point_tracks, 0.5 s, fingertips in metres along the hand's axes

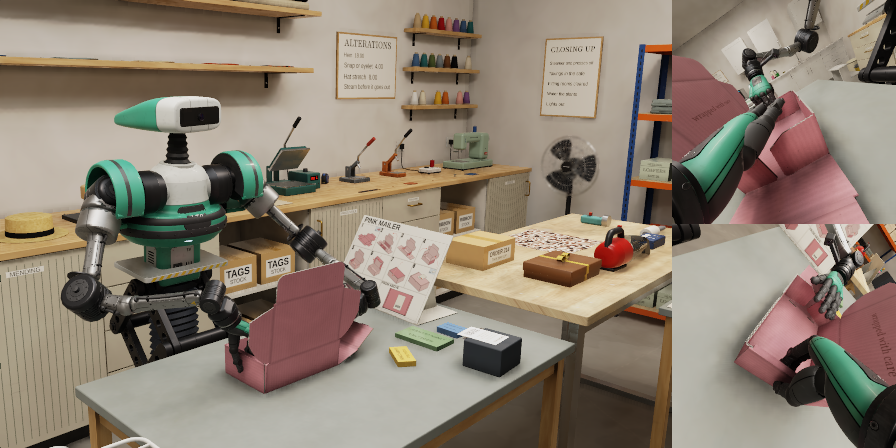R -226 352 1620, -3 99 13, 72 -7 69, 5, tips 16 35 124, 23 55 124, 7 55 123, -10 43 53, -23 41 50. L -69 328 1787, -48 88 -3, 61 36 70, 29, tips 55 -104 74, 27 -144 97, 4 -153 102, -17 -145 97, -39 -120 89. Base. Camera 726, 1 -98 -21
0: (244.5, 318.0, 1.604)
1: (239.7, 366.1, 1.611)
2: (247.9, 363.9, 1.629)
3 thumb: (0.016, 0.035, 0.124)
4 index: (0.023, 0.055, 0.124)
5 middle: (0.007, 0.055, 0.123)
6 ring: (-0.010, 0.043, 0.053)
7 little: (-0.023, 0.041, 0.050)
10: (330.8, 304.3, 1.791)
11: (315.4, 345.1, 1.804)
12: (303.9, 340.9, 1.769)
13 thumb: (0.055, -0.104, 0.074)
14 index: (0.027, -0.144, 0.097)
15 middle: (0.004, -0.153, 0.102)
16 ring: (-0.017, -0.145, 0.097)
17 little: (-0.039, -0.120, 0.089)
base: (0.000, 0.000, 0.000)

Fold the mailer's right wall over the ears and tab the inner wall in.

0: (244.6, 324.6, 1.603)
1: (239.4, 372.1, 1.615)
2: (246.1, 370.2, 1.629)
3 thumb: (0.018, 0.057, 0.116)
4 index: (0.022, 0.049, 0.121)
5 middle: (0.006, 0.051, 0.121)
6 ring: (-0.010, 0.042, 0.056)
7 little: (-0.022, 0.041, 0.051)
10: (335.8, 313.4, 1.793)
11: (317.7, 352.2, 1.812)
12: (306.9, 348.4, 1.776)
14 index: (0.027, -0.143, 0.097)
16 ring: (-0.017, -0.145, 0.098)
17 little: (-0.040, -0.123, 0.085)
